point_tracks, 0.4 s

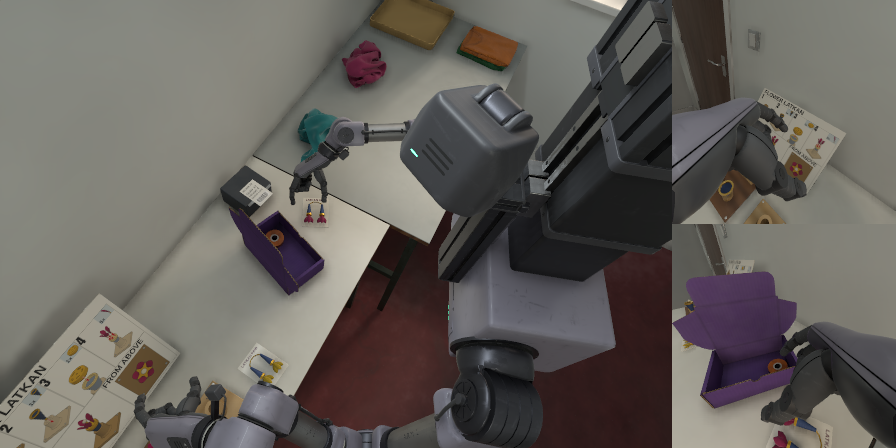R -82 -74 1296, -1 92 40, -99 5 -15, 52, tips 15 1 125, 25 92 125, 5 43 74, -11 40 66, -27 38 60. L -303 307 795, -35 -26 90, 90 -34 25, 51, tips 15 -1 125, 25 -91 126, 5 -43 74, -11 -40 66, -27 -37 59. Base. Camera 1243, 7 -49 -87
0: (306.6, 158.2, 1.248)
1: (319.3, 197.5, 1.301)
2: (294.9, 198.5, 1.290)
3: (0.015, 0.001, 0.125)
4: (0.025, 0.092, 0.125)
5: (0.005, 0.043, 0.074)
6: (-0.011, 0.040, 0.066)
7: (-0.027, 0.038, 0.060)
10: (168.4, 439.1, 0.687)
11: (187.2, 384.2, 0.804)
12: (148.0, 401.5, 0.786)
13: (0.015, -0.001, 0.125)
14: (0.025, -0.091, 0.126)
15: (0.005, -0.043, 0.074)
16: (-0.011, -0.040, 0.066)
17: (-0.027, -0.037, 0.059)
base: (0.000, 0.000, 0.000)

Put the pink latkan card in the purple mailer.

0: (313.8, 158.8, 1.324)
1: (326.7, 195.7, 1.375)
2: (303.8, 196.3, 1.374)
3: (0.015, 0.001, 0.124)
5: (0.005, 0.043, 0.075)
10: (170.2, 454.1, 0.667)
11: (201.4, 397.0, 0.785)
12: (159.7, 402.0, 0.772)
13: (0.015, -0.001, 0.124)
14: (0.024, -0.092, 0.126)
16: (-0.012, -0.040, 0.065)
